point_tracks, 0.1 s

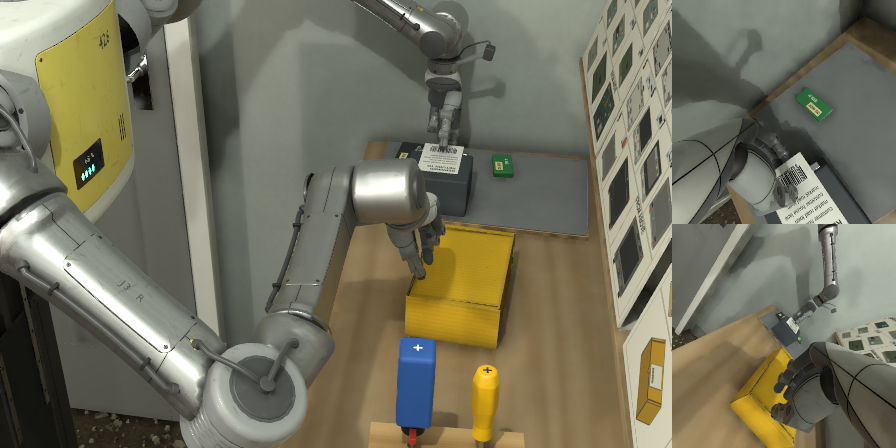R 121 56 1282, 26 79 56, 15 -61 78, 14, tips 16 36 135, 26 65 135, 6 65 135, -11 44 71. L 212 -153 1730, -13 99 -6, -19 -8 -98, 27, tips 15 -29 134, 25 -73 136, 7 -73 135, -10 -43 72. Base. Camera 880, -1 -85 -53
0: (400.5, 194.8, 1.215)
1: (418.1, 269.4, 1.269)
2: (420.0, 254.3, 1.295)
3: (0.016, 0.036, 0.135)
4: (0.026, 0.065, 0.135)
5: (0.006, 0.065, 0.135)
6: (-0.011, 0.044, 0.071)
10: (451.8, 83.6, 1.737)
11: (443.3, 142.1, 1.707)
12: (445.1, 146.2, 1.753)
13: (0.015, -0.029, 0.134)
14: (0.025, -0.073, 0.136)
15: (0.007, -0.073, 0.135)
16: (-0.010, -0.043, 0.072)
base: (0.000, 0.000, 0.000)

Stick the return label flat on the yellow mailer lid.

0: (400.8, 194.8, 1.215)
1: (418.4, 269.4, 1.269)
2: (420.2, 254.3, 1.295)
3: (0.016, 0.035, 0.135)
4: (0.026, 0.066, 0.135)
5: (0.006, 0.066, 0.135)
6: (-0.011, 0.043, 0.071)
10: (451.8, 85.5, 1.730)
11: (443.3, 144.3, 1.700)
12: (445.1, 148.4, 1.746)
